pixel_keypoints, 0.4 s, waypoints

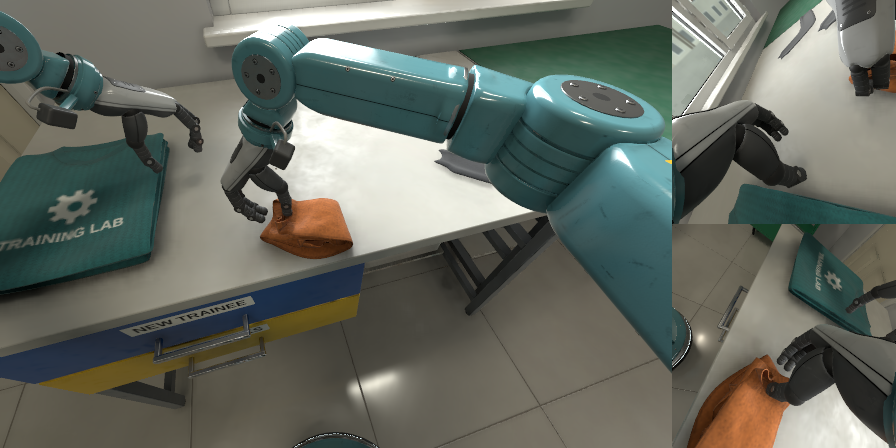R -103 -20 453, 31 61 73, -95 13 29, 32, tips 15 23 124, 21 70 125, 4 70 125. L -274 -120 477, 0 62 79, -63 61 -48, 57, tips 15 -11 124, 21 -83 125, 4 -83 125. Base. Head 0 52. Camera 1193, 0 -62 -79

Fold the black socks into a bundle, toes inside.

R401349406456452427428456427t500500500i500499500m500499500 L301289500320411503359380497t500500500i500500500m500500500 B500500500
